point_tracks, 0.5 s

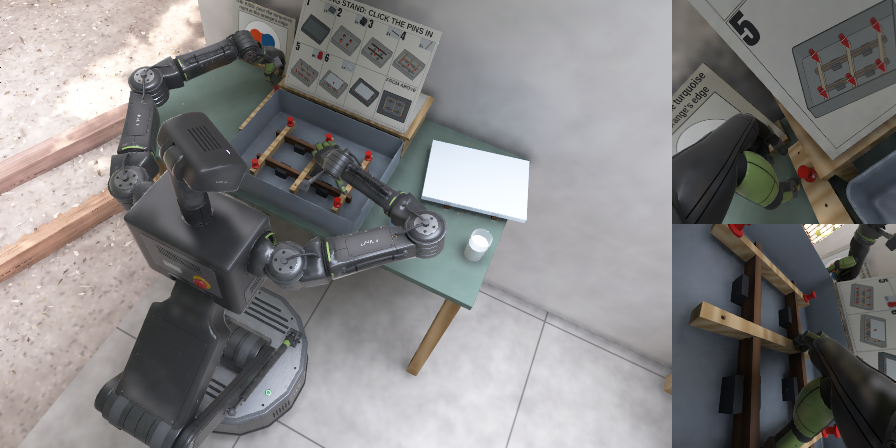R -13 -150 1490, 23 36 90, -49 -76 43, 96, tips 14 -36 106, 21 126 110, 4 126 111, -13 128 108, -30 122 87. L -199 -484 1650, -2 50 86, -54 72 -43, 19, tips 15 -23 124, 15 -71 125, 6 -43 73, -10 -40 66, -22 -39 60. Base. Camera 2002, 6 -55 -84
0: (320.2, 152.9, 1.382)
1: (340.3, 186.8, 1.466)
2: (321.2, 159.0, 1.515)
3: (0.014, -0.036, 0.106)
4: (0.021, 0.126, 0.110)
5: (0.004, 0.126, 0.111)
6: (-0.013, 0.128, 0.108)
7: (-0.030, 0.122, 0.087)
10: (271.6, 46.8, 1.546)
11: (271.2, 79.7, 1.642)
12: (278.2, 72.7, 1.659)
13: (0.015, -0.023, 0.124)
14: (0.015, -0.071, 0.125)
15: (0.006, -0.043, 0.073)
16: (-0.010, -0.040, 0.066)
17: (-0.022, -0.039, 0.060)
base: (0.000, 0.000, 0.000)

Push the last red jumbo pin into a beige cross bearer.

0: (319.7, 156.5, 1.399)
1: (340.8, 191.2, 1.475)
2: (321.8, 165.2, 1.532)
3: (0.016, -0.035, 0.106)
4: (0.030, 0.104, 0.120)
5: (0.005, 0.126, 0.112)
7: (-0.030, 0.123, 0.087)
10: (272.1, 49.4, 1.554)
11: (271.5, 82.0, 1.649)
12: (278.9, 75.2, 1.666)
13: (0.015, -0.022, 0.124)
14: (0.016, -0.070, 0.125)
15: (0.006, -0.044, 0.073)
17: (-0.021, -0.039, 0.059)
